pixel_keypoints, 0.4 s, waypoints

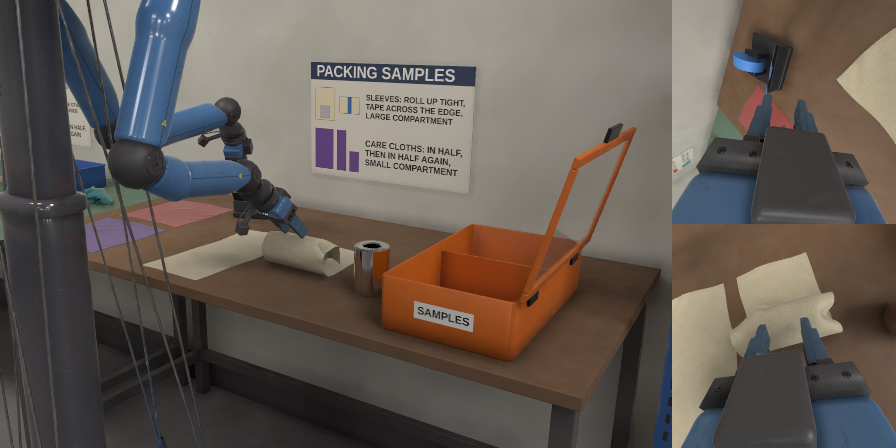R -103 11 1649, 45 52 73, 76 21 -61, 46. L -278 -157 2005, 8 67 74, -9 74 -67, 34. Base. Camera 560, 0 -96 -27

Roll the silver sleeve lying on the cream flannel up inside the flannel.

R430479493444509496465516499 L404371508411424510415404508 B500500500
